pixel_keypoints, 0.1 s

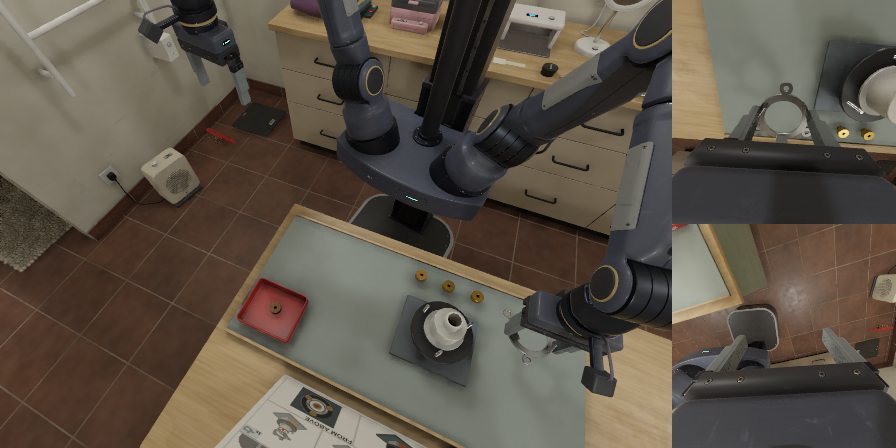R -234 -283 636, 2 53 85, -82 -47 32, 110. L 343 196 530, 2 54 84, -92 -33 23, 68. Base. Camera 662, -2 -53 -84

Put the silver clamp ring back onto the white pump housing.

R365203500410312500366281500 L744622401668640421722671421 B500500500
